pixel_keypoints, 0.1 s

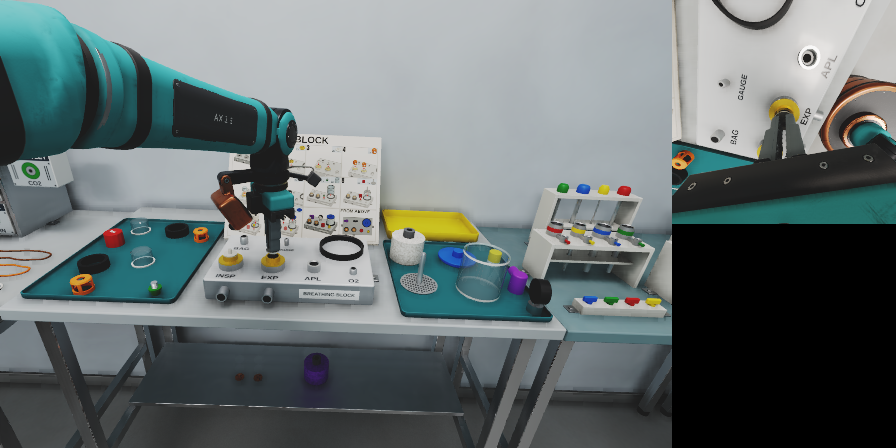R -129 40 698, -4 91 41, 52 37 -77, 7. Camera 436, 4 -91 -41

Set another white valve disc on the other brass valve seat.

R434451506434529506439538506
